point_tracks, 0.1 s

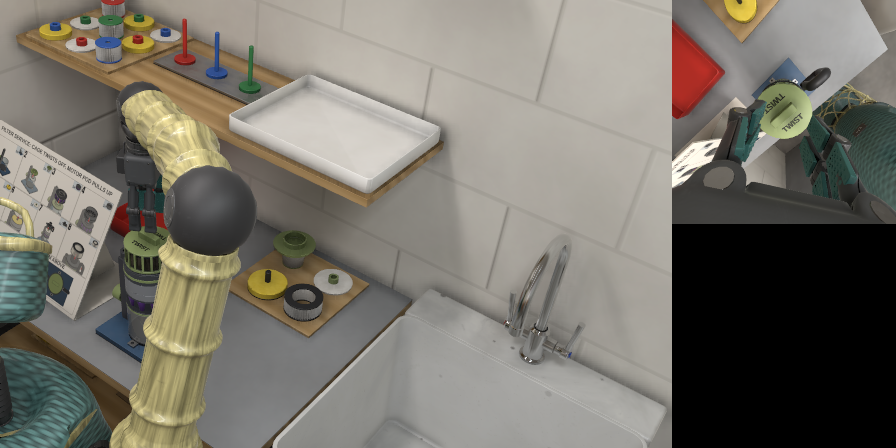R -361 -20 1581, -9 81 58, -8 57 -81, 56. Base. Camera 1261, 10 -81 -58
0: (143.9, 159.1, 1.512)
1: (152.0, 201.6, 1.612)
2: (141.2, 224.1, 1.550)
base: (0.000, 0.000, 0.000)

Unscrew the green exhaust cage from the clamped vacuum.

0: (143.7, 158.9, 1.512)
1: (159.1, 203.5, 1.610)
2: (133.4, 222.0, 1.553)
